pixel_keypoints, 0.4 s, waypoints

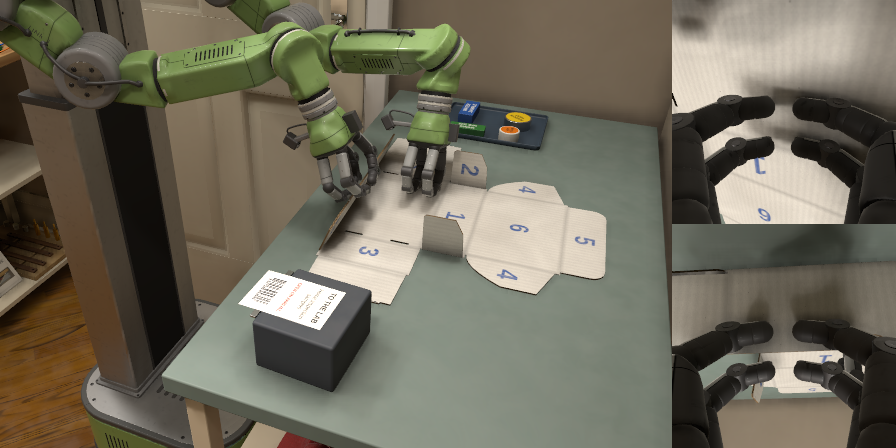R 43 -53 1055, 44 83 35, 37 -52 77, 13, tips 18 -15 131, 18 14 131, -18 15 131, -18 -15 131. L 153 -51 1142, -12 97 20, 35 -15 92, 12, tips 18 13 129, 18 -15 131, -18 -15 131, -18 14 131. Base. Camera 597, 0 -83 -55

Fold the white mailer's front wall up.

R484325486501434494510418498t500500500i500500500m500500500r500500500 L590367511580463512575466504t500510505i500500500m500500500r500504503 B500500500
